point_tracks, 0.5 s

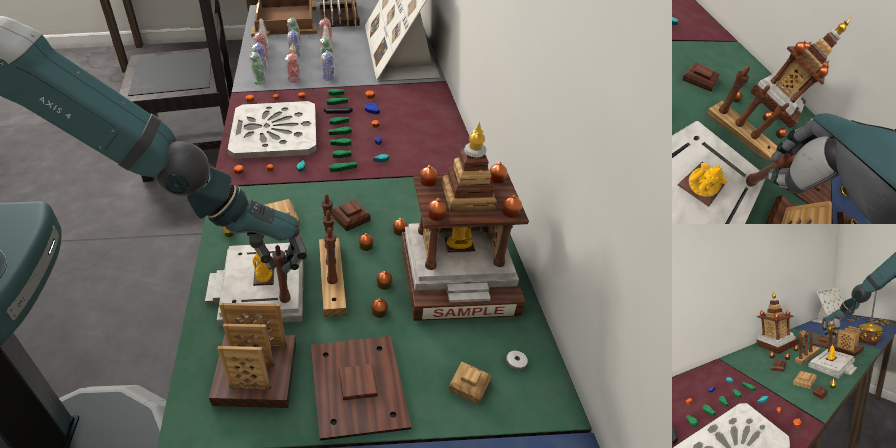R -95 64 907, 3 75 66, 100 -3 -1, 8, tips 16 35 124, 24 58 125, 7 59 125. Base. Camera 766, -4 -75 -66
0: (269.7, 205.9, 0.828)
1: (269.4, 261.6, 0.908)
2: (286.4, 261.1, 0.907)
3: (0.016, 0.035, 0.124)
4: (0.024, 0.058, 0.125)
5: (0.007, 0.059, 0.125)
base: (0.000, 0.000, 0.000)

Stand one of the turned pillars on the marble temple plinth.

0: (269.9, 206.2, 0.828)
1: (263.5, 262.0, 0.908)
2: (292.4, 261.1, 0.908)
3: (0.016, 0.025, 0.125)
4: (0.024, 0.068, 0.125)
5: (0.007, 0.069, 0.125)
